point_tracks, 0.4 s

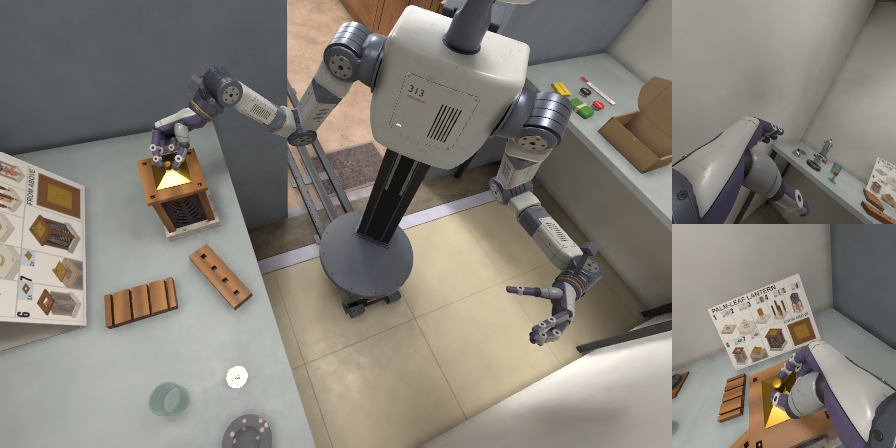R -396 -143 786, -14 99 9, -99 -14 2, 9, tips 17 29 124, 18 63 126, 7 45 63, -10 43 56, -22 42 51. L 419 190 743, -100 9 3, -3 -58 81, 96, tips 15 12 123, 21 -106 124, 4 -106 125, -13 -107 122, -28 -104 102. Base. Camera 855, 12 -51 -85
0: (172.1, 110.8, 0.775)
1: (173.5, 163.3, 0.786)
2: (161.4, 161.6, 0.786)
3: (0.017, 0.029, 0.124)
4: (0.018, 0.063, 0.126)
5: (0.007, 0.045, 0.063)
6: (-0.010, 0.043, 0.056)
7: (-0.022, 0.042, 0.051)
10: (577.4, 303.8, 0.739)
11: (510.8, 289.0, 0.790)
12: (536.2, 330.2, 0.696)
13: (0.015, 0.012, 0.123)
14: (0.021, -0.106, 0.124)
15: (0.004, -0.106, 0.125)
16: (-0.013, -0.107, 0.122)
17: (-0.028, -0.104, 0.102)
base: (0.000, 0.000, 0.000)

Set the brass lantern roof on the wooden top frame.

0: (171.8, 108.3, 0.773)
1: (174.8, 161.1, 0.784)
2: (159.6, 159.0, 0.784)
3: (0.016, 0.024, 0.124)
4: (0.016, 0.069, 0.126)
5: (0.007, 0.044, 0.073)
6: (-0.010, 0.041, 0.062)
7: (-0.021, 0.039, 0.057)
10: (577.4, 303.7, 0.739)
11: (510.9, 288.9, 0.790)
12: (536.3, 330.1, 0.696)
